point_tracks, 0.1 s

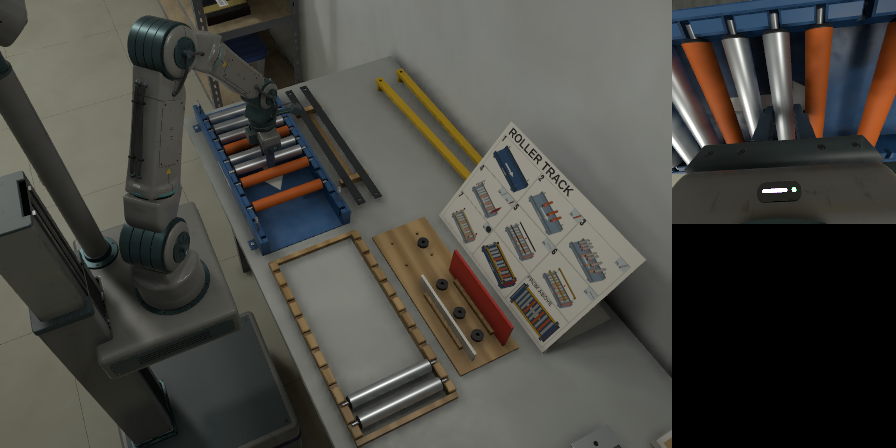R -180 -174 1540, 1 61 79, 43 71 -55, 27. Base. Camera 1967, 0 -61 -79
0: (262.3, 123.3, 1.445)
1: (263.9, 151.4, 1.553)
2: (270.4, 163.0, 1.527)
base: (0.000, 0.000, 0.000)

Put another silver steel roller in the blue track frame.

0: (262.4, 124.4, 1.448)
1: (264.8, 153.8, 1.552)
2: (269.5, 162.3, 1.533)
